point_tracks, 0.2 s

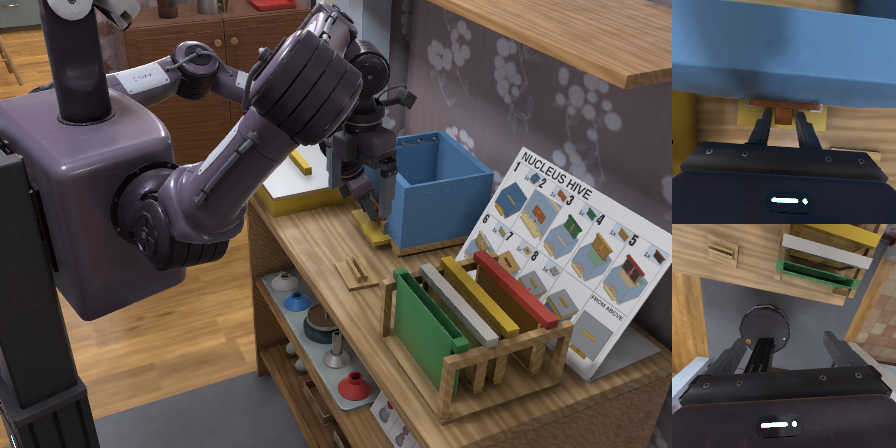R 37 -48 1091, -1 85 53, 65 41 -64, 110. L 80 -31 1621, 36 71 60, 34 50 -80, 34. Base. Camera 900, 1 -85 -53
0: (360.3, 123.9, 1.027)
1: (331.9, 178.2, 1.133)
2: (386.4, 209.1, 1.050)
10: (350.8, 171.7, 1.548)
11: (372.8, 215.4, 1.599)
12: (364.2, 204.4, 1.642)
base: (0.000, 0.000, 0.000)

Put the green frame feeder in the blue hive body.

0: (368.6, 138.7, 1.029)
1: (346.8, 195.8, 1.122)
2: (390.5, 215.0, 1.073)
10: (347.6, 161.5, 1.532)
11: (370.0, 205.8, 1.583)
12: (361.4, 195.0, 1.626)
